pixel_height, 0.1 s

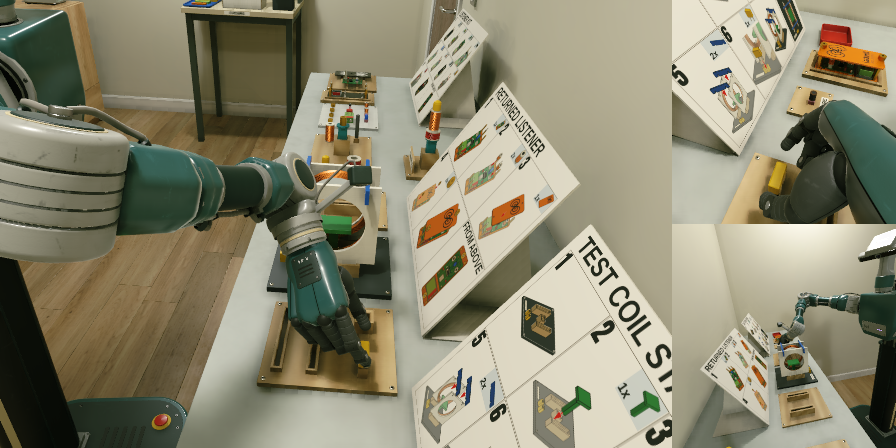R 55 464 476, 53 85 -2, -5 0 -100, 30, tips 15 16 124, 15 78 125, 6 44 75, -10 40 66, -21 39 60. Base. Camera 526, 2 52 85, 100 -4 0

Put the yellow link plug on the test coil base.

R361342055500500501493t500505500i500496500m500500500r500500500l500500500 B500500500
